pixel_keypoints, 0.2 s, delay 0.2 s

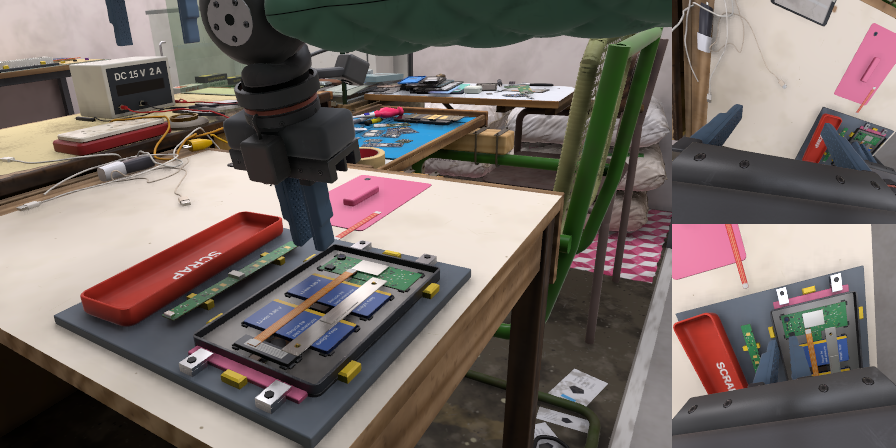R -23 9 519, 17 84 51, 82 16 -55, 16. L -234 -245 700, 6 93 37, 88 13 -46, 110. Camera 253, -6 -93 -37

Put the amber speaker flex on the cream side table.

R400379309423575335456589328 L302102500358215501286219501
